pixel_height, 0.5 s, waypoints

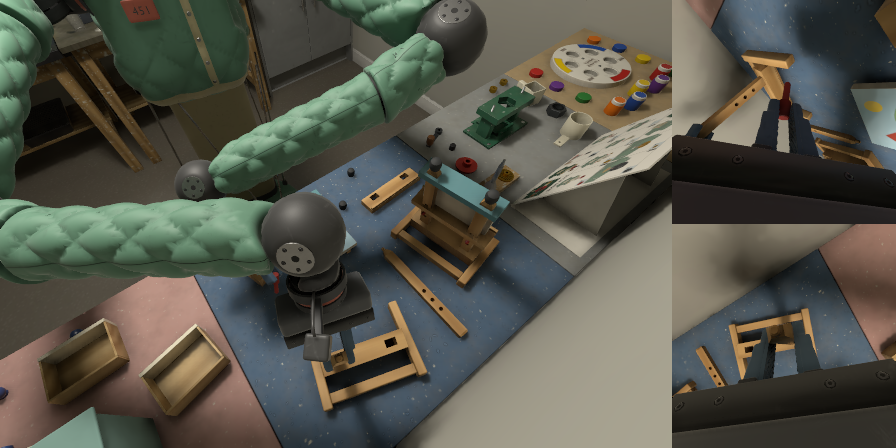R -19 472 91, 13 90 -41, -95 0 -31, 21. L -148 561 258, 53 65 -55, 29 47 84, 13. Camera 691, -4 83 55, 100 4 0

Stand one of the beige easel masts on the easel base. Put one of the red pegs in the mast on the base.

R337356212501500500479 L283284134475475510488
